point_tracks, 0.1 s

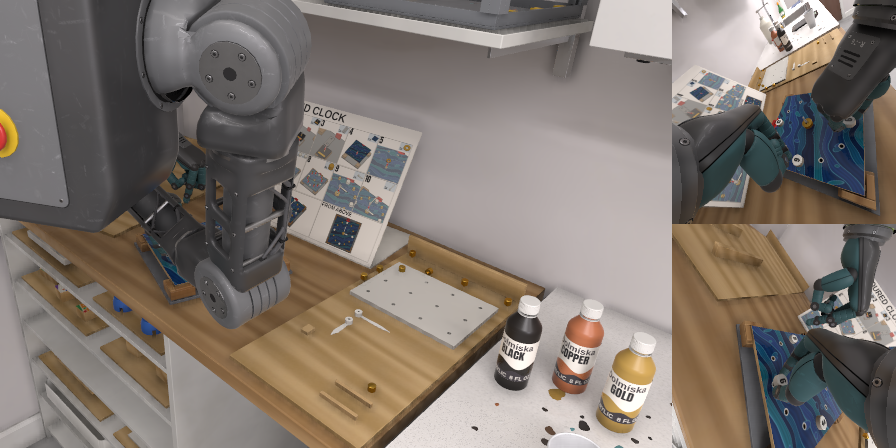R -332 40 1138, 15 90 41, 20 -43 88, 8, tips 15 30 125, 15 62 126, 7 45 62, -10 43 56. L -316 -57 1224, -6 89 45, -95 -19 24, 0, tips 21 -44 80, 17 -47 124, 7 -44 74, -10 -40 66. Base. Camera 1522, 6 -89 -45
0: (149.1, 186.7, 1.089)
1: (162.7, 246.6, 1.126)
2: (169.2, 240.1, 1.151)
3: (0.015, 0.030, 0.125)
4: (0.015, 0.062, 0.126)
5: (0.007, 0.045, 0.062)
6: (-0.010, 0.043, 0.056)
10: (182.3, 142.0, 1.170)
11: (181.3, 195.4, 1.226)
12: (189.8, 197.0, 1.222)
13: (0.021, -0.044, 0.080)
14: (0.017, -0.047, 0.124)
15: (0.007, -0.044, 0.074)
16: (-0.010, -0.040, 0.066)
base: (0.000, 0.000, 0.000)

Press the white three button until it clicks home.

0: (149.2, 186.9, 1.089)
1: (163.7, 245.9, 1.129)
2: (168.4, 241.2, 1.147)
3: (0.016, 0.042, 0.122)
4: (0.017, 0.051, 0.122)
5: (0.007, 0.044, 0.063)
10: (182.2, 142.0, 1.170)
11: (181.2, 195.4, 1.226)
12: (189.7, 197.1, 1.222)
14: (0.017, -0.047, 0.125)
16: (-0.010, -0.040, 0.067)
